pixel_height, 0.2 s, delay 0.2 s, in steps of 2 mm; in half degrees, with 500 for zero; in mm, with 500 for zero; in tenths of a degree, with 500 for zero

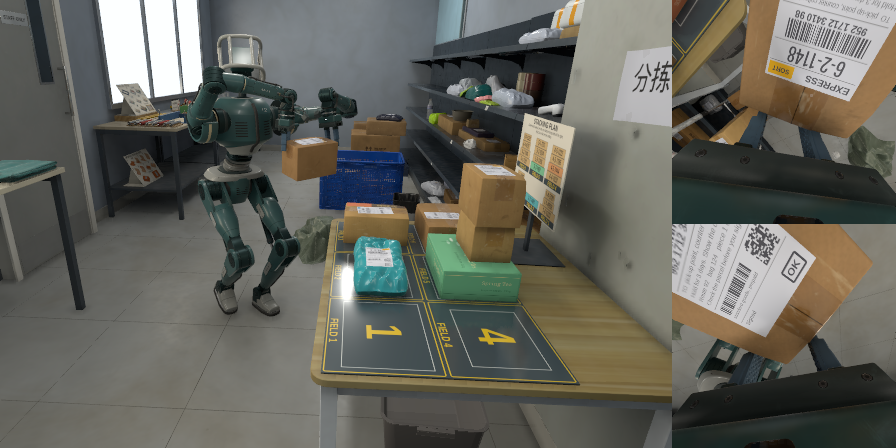R -207 324 1869, -6 100 0, -10 0 -99, 59. L -6 319 1953, 14 98 -10, -64 17 75, 43. Base. Camera 1307, 1 34 94, 100 -3 0

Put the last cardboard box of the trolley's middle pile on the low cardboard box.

R286145493500498498495 L331142495499498501499 B611442501
